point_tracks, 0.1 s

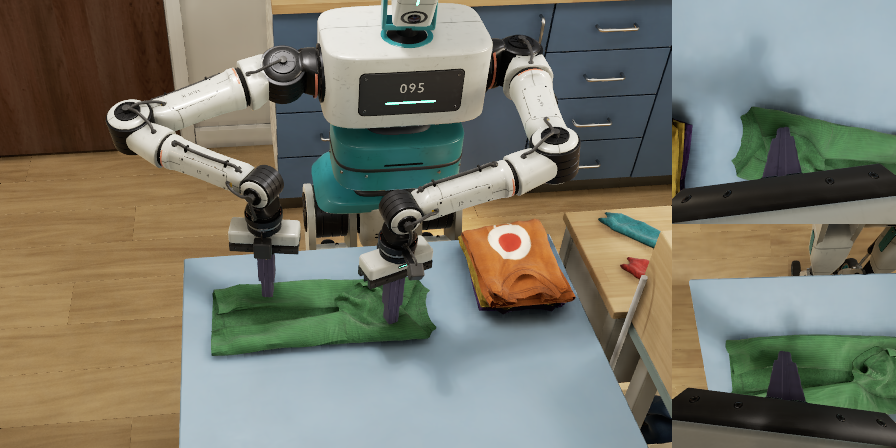R -135 128 1642, -1 75 66, 100 5 -3, 0. L 105 174 1588, -2 75 66, -89 28 -35, 0. Base. Camera 2037, 2 -75 -66
0: (264.2, 243.1, 1.563)
1: (261.6, 287.7, 1.643)
2: (271.7, 288.2, 1.642)
10: (393.7, 269.0, 1.509)
11: (385.1, 315.6, 1.585)
12: (394.3, 312.2, 1.592)
base: (0.000, 0.000, 0.000)

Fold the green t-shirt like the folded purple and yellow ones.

0: (264.3, 244.3, 1.565)
1: (261.7, 288.7, 1.645)
2: (271.8, 289.3, 1.644)
10: (393.6, 270.1, 1.511)
11: (385.0, 316.6, 1.587)
12: (394.2, 313.3, 1.594)
